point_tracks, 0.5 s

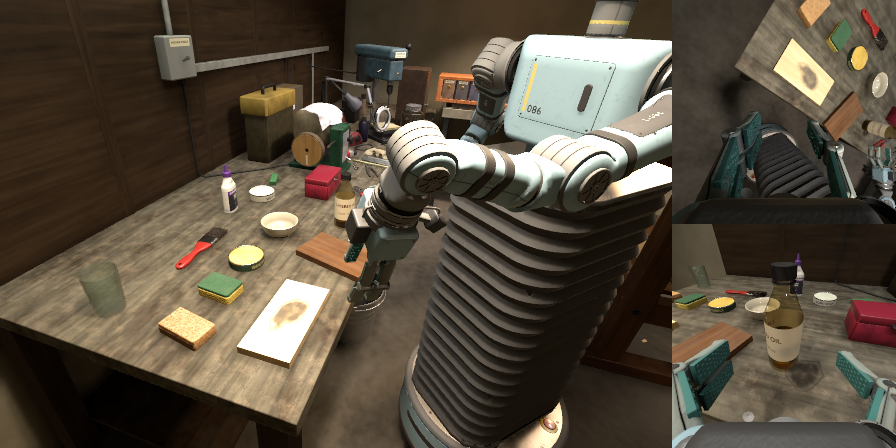R 112 -86 1183, -95 24 21, 6 -49 87, 120. L 34 75 551, -24 62 74, -23 -78 58, 58. Camera 614, 3 -87 -49
0: (404.9, 187.4, 1.158)
1: (369.4, 206.4, 1.122)
2: (368.6, 188.2, 1.243)
10: (384.0, 222.9, 0.462)
11: (350.9, 250.9, 0.574)
12: (364.2, 294.4, 0.529)

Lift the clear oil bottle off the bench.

0: (396.8, 189.3, 1.162)
1: (361.1, 207.0, 1.134)
2: (361.1, 191.1, 1.240)
10: (383.9, 223.7, 0.462)
11: (350.9, 251.5, 0.574)
12: (364.3, 295.0, 0.529)
